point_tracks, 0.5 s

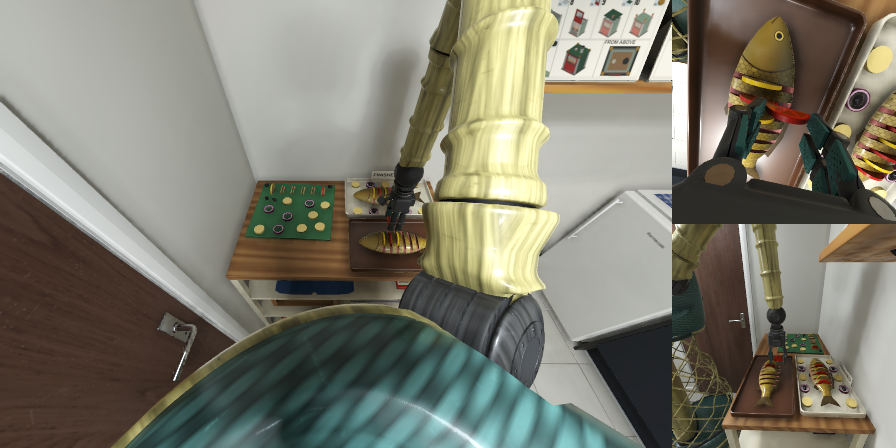R 222 -15 893, -1 63 78, 2 -78 63, 56. Base. Head -40 51. Camera 790, 0 -64 -77
0: (399.6, 197.0, 0.799)
1: (394.0, 227.0, 0.869)
2: (391.3, 211.8, 0.916)
base: (0.000, 0.000, 0.000)
head: (-0.702, 0.881)

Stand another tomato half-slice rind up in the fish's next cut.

0: (417.8, 211.5, 0.792)
1: (410.9, 240.6, 0.862)
2: (407.1, 224.7, 0.909)
